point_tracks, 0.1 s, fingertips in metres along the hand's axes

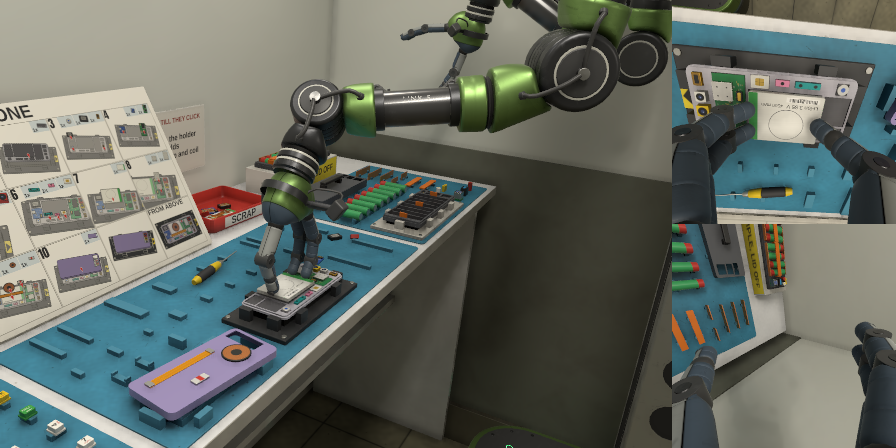R 204 -370 1370, -71 44 56, -52 -85 1, 126, tips 0 -75 146, 12 74 147, -12 74 147. L -71 74 861, -6 94 35, -48 28 -83, 52, tips 0 34 145, 12 -35 147, -12 -35 147. Base. Camera 425, 6 -93 -35
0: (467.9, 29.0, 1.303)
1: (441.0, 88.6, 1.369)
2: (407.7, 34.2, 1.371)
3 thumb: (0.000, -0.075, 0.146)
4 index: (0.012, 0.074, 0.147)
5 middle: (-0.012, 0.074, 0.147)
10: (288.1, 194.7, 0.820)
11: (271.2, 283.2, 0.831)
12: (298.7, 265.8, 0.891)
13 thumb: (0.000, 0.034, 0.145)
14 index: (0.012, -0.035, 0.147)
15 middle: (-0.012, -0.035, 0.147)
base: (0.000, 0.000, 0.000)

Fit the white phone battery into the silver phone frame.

0: (467.8, 29.0, 1.303)
1: (440.9, 88.6, 1.369)
2: (407.7, 34.2, 1.371)
3 thumb: (0.000, -0.076, 0.146)
10: (287.8, 196.0, 0.822)
11: (274.1, 282.3, 0.840)
12: (295.8, 268.5, 0.887)
13 thumb: (0.000, 0.019, 0.142)
14 index: (0.012, -0.024, 0.145)
15 middle: (-0.012, -0.024, 0.145)
